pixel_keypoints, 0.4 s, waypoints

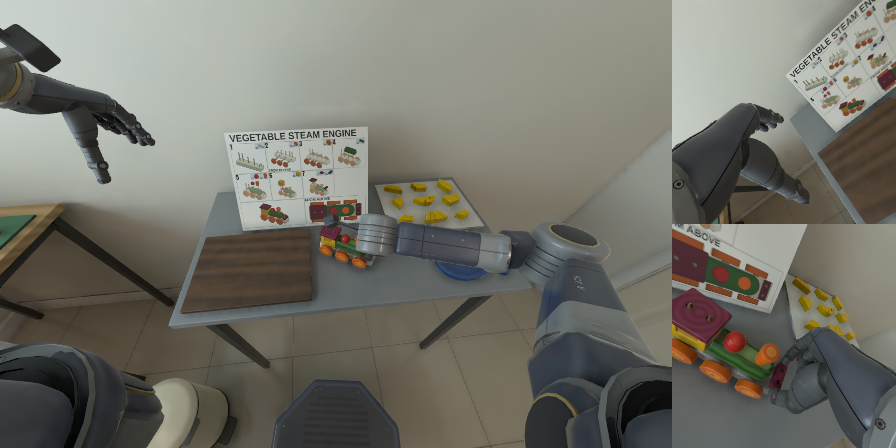R 101 72 624, -1 66 76, 40 -69 60, 22, tips 15 20 124, 15 70 125, 7 45 63, -10 42 56, -22 42 51. L -371 -120 397, 0 66 75, -3 75 -66, 96, tips 15 12 123, 21 -106 124, 4 -106 125, -13 -107 122, -28 -104 102. Base. Camera 577, 0 -66 -75

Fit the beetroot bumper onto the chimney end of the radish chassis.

R541498516533546520536535506t501516496i502484496r500499501l501499501 L230282499268427500310373500 B500500500
